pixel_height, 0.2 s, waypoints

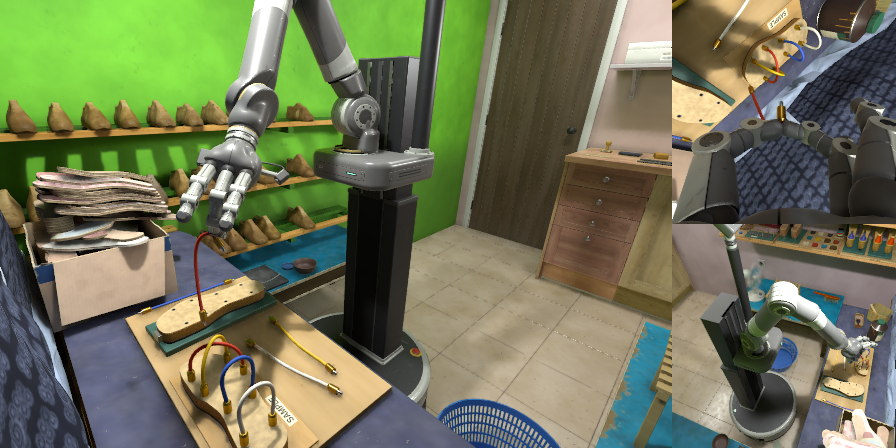R -205 235 557, -14 75 -65, 19 -63 -76, 0, tips 0 -14 159, 30 95 176, 0 6 162, -30 95 176. Base. Camera 498, 1 36 93, 100 -3 0

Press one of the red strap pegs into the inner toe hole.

R189235262503483527501t500515491i500500500m500477483r500500500 B500500500
